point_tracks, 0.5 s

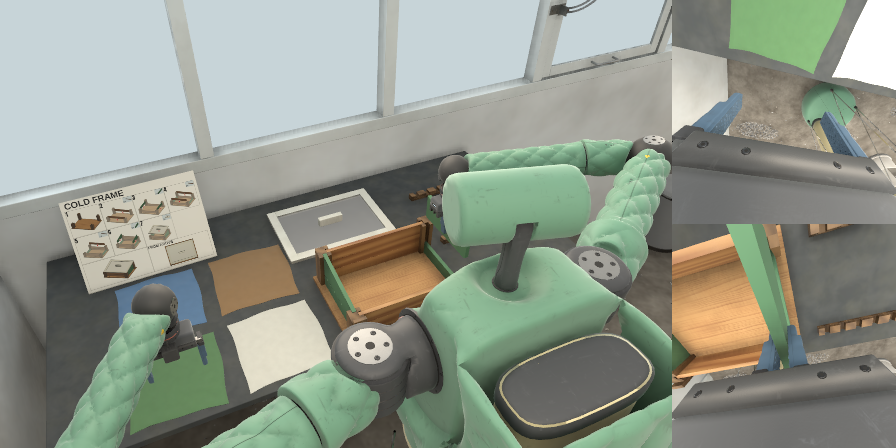R 339 12 1613, 3 77 63, 92 -27 28, 12. L -359 325 1200, 3 77 63, 92 -27 28, 110. Base. Camera 1235, -3 -77 -63
0: (450.3, 195.2, 1.537)
1: (441.6, 228.4, 1.608)
2: (450.6, 225.6, 1.617)
10: (164.1, 332.5, 1.124)
11: (204.9, 356.8, 1.218)
12: (147.2, 376.5, 1.181)
base: (0.000, 0.000, 0.000)

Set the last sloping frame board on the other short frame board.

0: (449.9, 199.1, 1.543)
1: (442.9, 231.4, 1.616)
2: (448.5, 229.7, 1.622)
10: (164.3, 332.2, 1.124)
11: (205.1, 356.6, 1.218)
12: (147.4, 376.3, 1.181)
